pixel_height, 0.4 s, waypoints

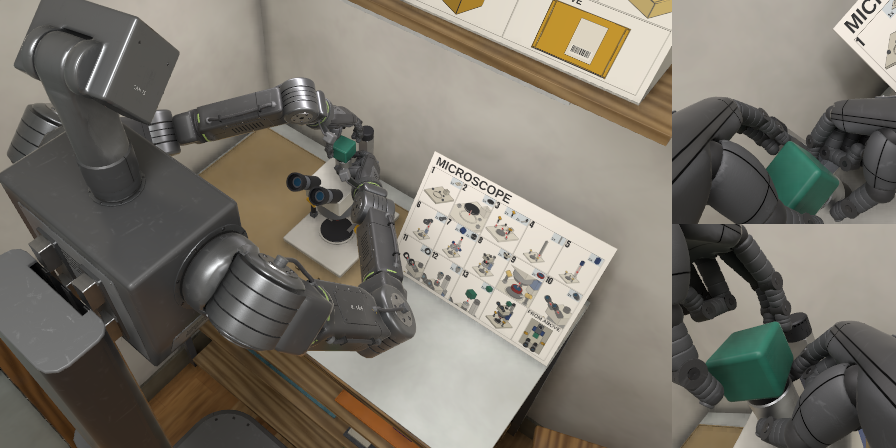R 15 1033 998, -64 44 64, 66 -11 74, 17, tips 12 19 104, 12 61 105, 5 38 53, -9 36 47, -18 35 42. L 12 984 1000, 2 100 2, -75 3 -66, 61, tips 13 -3 104, 20 -77 105, 5 -77 105, -8 -34 56, -18 -33 50. Base. Camera 1278, 0 78 62, 100 0 0

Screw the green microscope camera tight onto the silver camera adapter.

R344161246500500500485t502531487i506469488m500500500r500499500l500500500 L342144293500491500486t500493500i500509500m500508500r500500499l500500500
